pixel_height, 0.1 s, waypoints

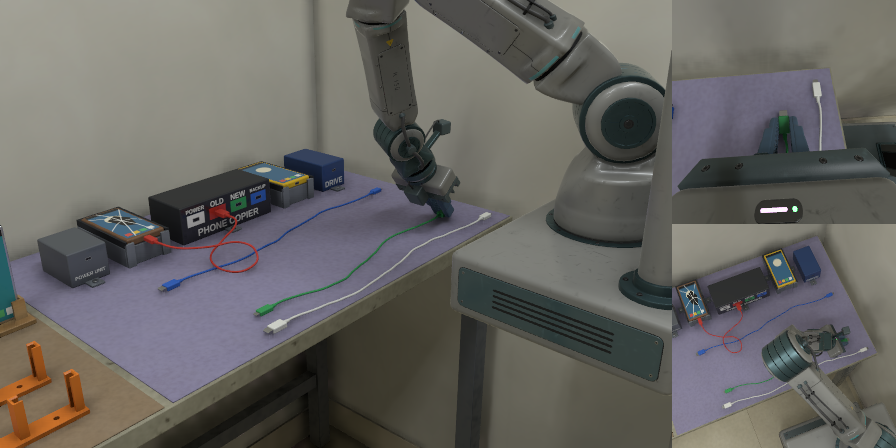R 191 511 1293, 42 78 47, 74 0 -67, 15. Camera 537, -1 38 92, 100 2 0

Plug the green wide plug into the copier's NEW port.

R412194056500468501485
